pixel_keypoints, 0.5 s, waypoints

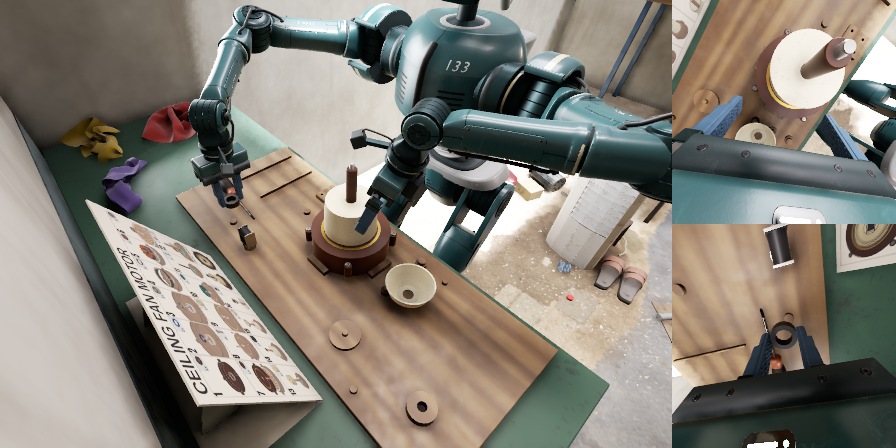R -248 -63 875, 1 71 70, -78 44 -45, 35. L 77 -31 712, -28 56 78, 50 -61 61, 110. Base. Camera 1485, -1 -71 -71

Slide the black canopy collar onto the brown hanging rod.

R433346367451416381431429382 L603499452602532449577607444 B500500500
